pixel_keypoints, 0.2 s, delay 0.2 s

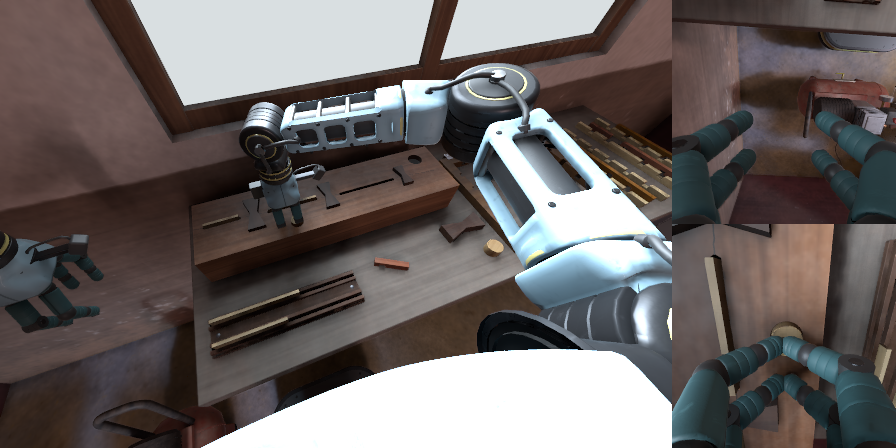R -108 -14 572, 0 57 82, 35 77 -54, 0, tips 19 -6 128, 19 5 128, -19 6 130, -19 -5 130. L -421 119 417, 0 58 81, 40 75 -53, 49, tips 19 33 131, 19 -32 131, -19 -32 131, -19 32 131. Base. Head -20 54. Camera 569, 0 -58 -81

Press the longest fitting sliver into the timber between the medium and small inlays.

R441432492449481497454497486t500487502i500513502m500511501r500489501 L168557499242637496248577502t500500500i500499500m500499500r500500500 B500500500 E500500
